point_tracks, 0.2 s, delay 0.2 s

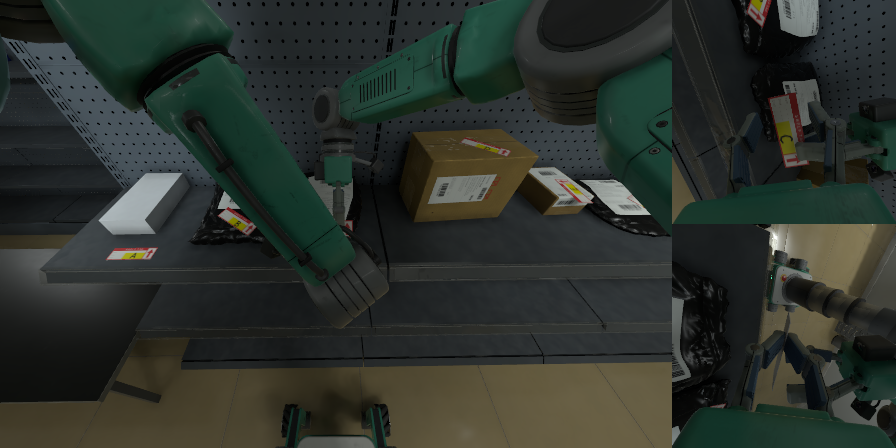R 6 -3 487, 2 98 22, 0 22 -98, 1. L -49 18 465, -28 -23 93, -1 -97 -24, 58. Base. Head 0 45. Camera 459, 0 -70 -71
0: (336.9, 163.2, 0.461)
1: (337.9, 220.7, 0.497)
2: (338.0, 222.8, 0.477)
10: (324.8, 252.4, 0.353)
11: (310.2, 213.0, 0.456)
12: (311.5, 250.1, 0.475)
base: (0.000, 0.000, 0.000)
head: (-0.001, 0.786)

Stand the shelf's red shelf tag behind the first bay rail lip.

0: (337.6, 163.6, 0.460)
1: (338.0, 221.0, 0.498)
2: (338.2, 223.1, 0.478)
10: (295.7, 255.7, 0.318)
11: (287.2, 212.5, 0.421)
12: (289.6, 252.7, 0.439)
